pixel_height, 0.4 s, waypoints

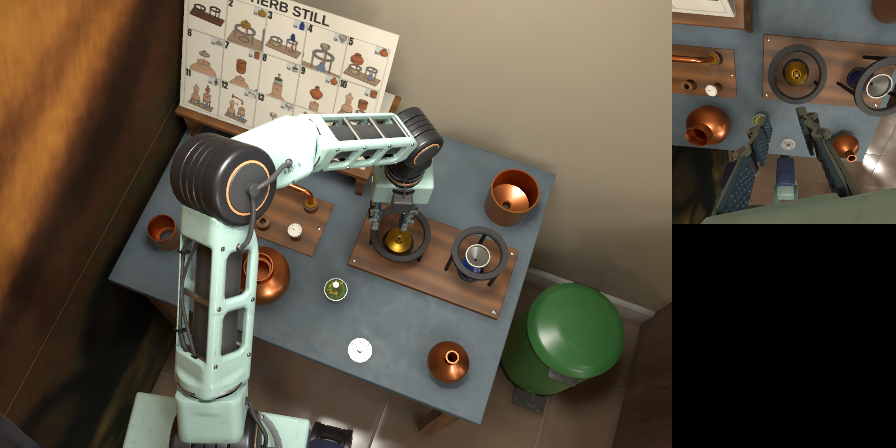R 101 1192 473, -5 100 -7, 100 5 -2, 39. Base. Camera 1416, 0 93 36, 100 0 0

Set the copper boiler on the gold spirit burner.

R336211231496516499517
